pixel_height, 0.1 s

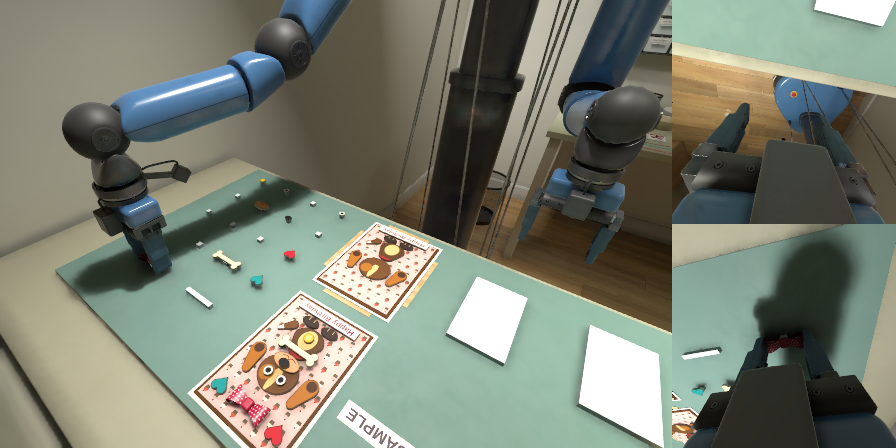R -317 392 435, 0 100 0, -80 0 60, 51. L 391 369 453, 0 100 0, -80 0 59, 94. Base. Camera 423, 1 59 81, 100 -1 0

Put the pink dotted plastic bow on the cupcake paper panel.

R150253035500500500497
